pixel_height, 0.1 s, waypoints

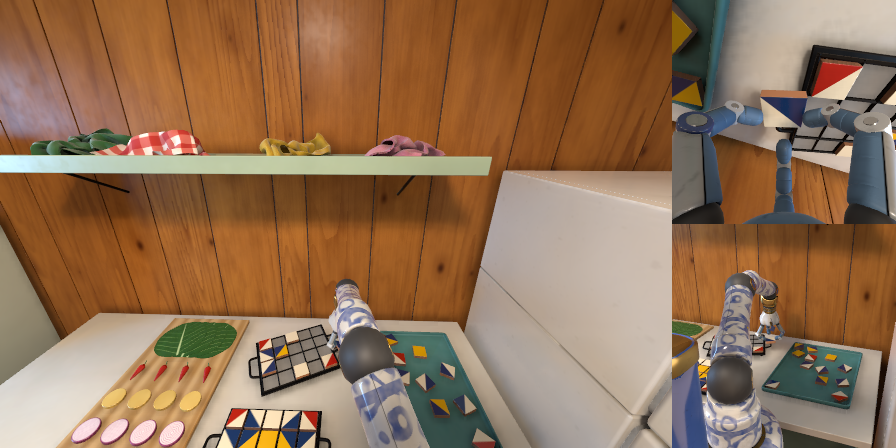R 12 702 677, -9 97 21, -100 -10 2, 41, tips 0 -33 134, 26 16 134, -18 10 130. Base. Camera 767, 0 35 94, 100 0 0

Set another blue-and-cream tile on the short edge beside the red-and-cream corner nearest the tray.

R324338059500505501485t500506498i494491496m501500500 B500499500
